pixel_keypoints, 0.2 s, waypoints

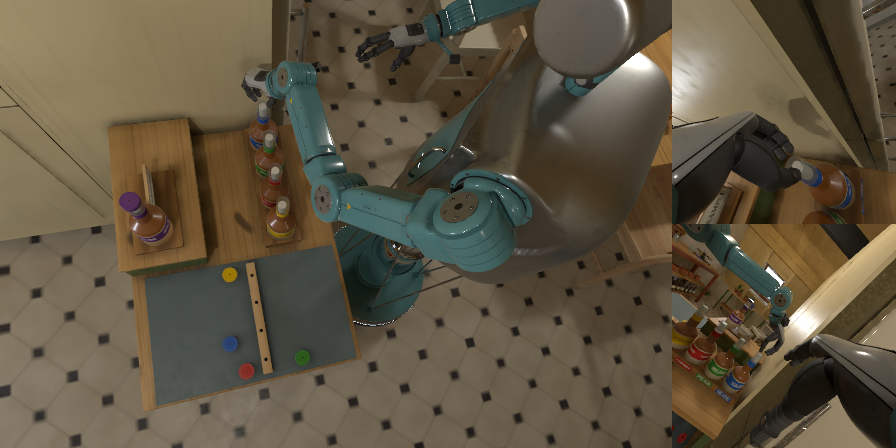R 109 -417 1066, -59 34 73, -78 0 -63, 96, tips 15 -12 123, 21 106 124, 4 106 125. L -190 -324 1074, -13 28 95, 84 54 -4, 23, tips 15 -28 125, 24 -66 125, 7 -66 125. Base. Camera 1194, 15 -30 -94

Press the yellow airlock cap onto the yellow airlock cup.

R574211500t500500500i500500500m500500500 L424263476437320478415298479t500515500i500485500m500485500
